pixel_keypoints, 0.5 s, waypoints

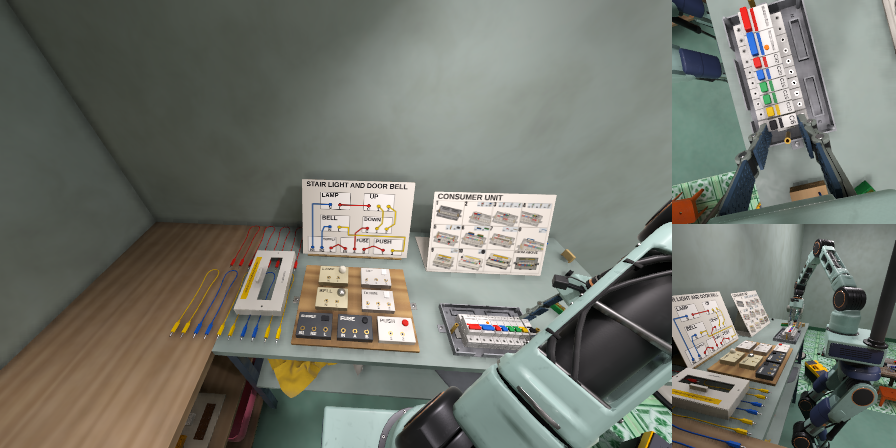R 556 286 626, -26 72 65, 6 -66 75, 44. Base. Camera 696, 0 -76 -65

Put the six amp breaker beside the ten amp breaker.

R733624514700668521689640506 B500500500
